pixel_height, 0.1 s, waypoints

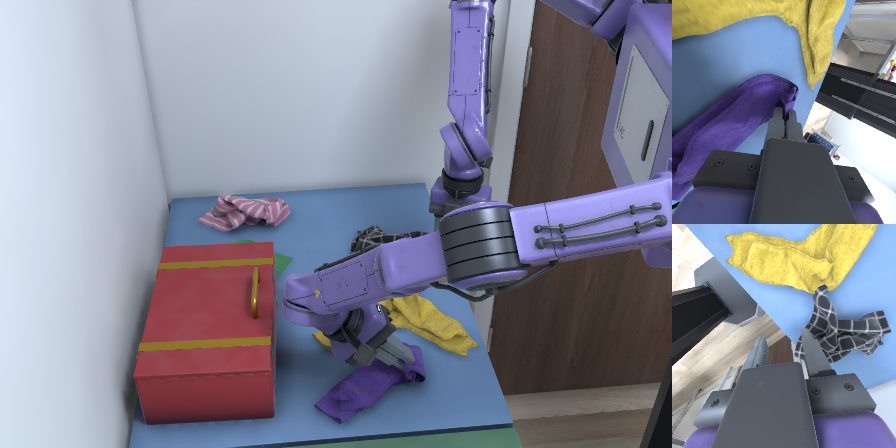R 200 771 1040, 0 100 1, -92 0 39, 48. L 93 851 845, 69 71 13, 70 -70 13, 7. Base. Camera 890, -1 57 82, 100 2 0

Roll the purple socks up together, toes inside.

R455244119500500500500 L398358035498500512506 B500500500
